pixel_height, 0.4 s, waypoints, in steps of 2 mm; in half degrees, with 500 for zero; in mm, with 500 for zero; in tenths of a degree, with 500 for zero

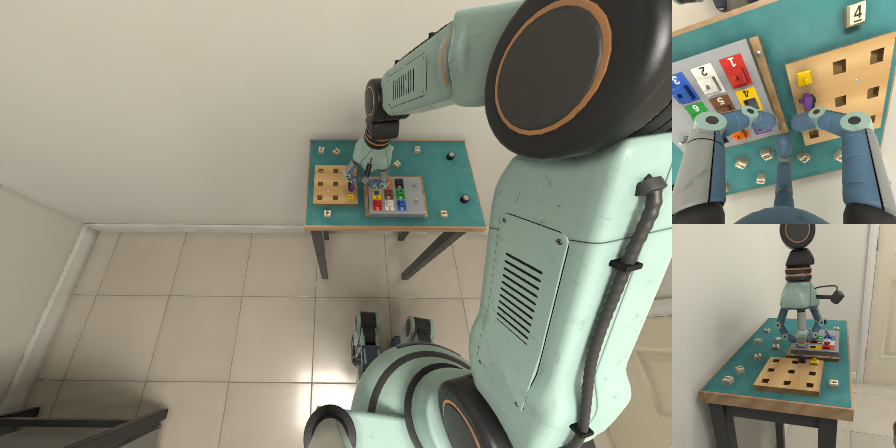R 80 583 397, -7 100 -3, -70 -3 72, 20, tips 0 -19 133, 15 9 132, -15 9 133. Base. Camera 1429, 0 91 41, 100 0 0

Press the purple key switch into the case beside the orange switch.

R352183420499461512505t500499500i502501500m498501500 B501501500
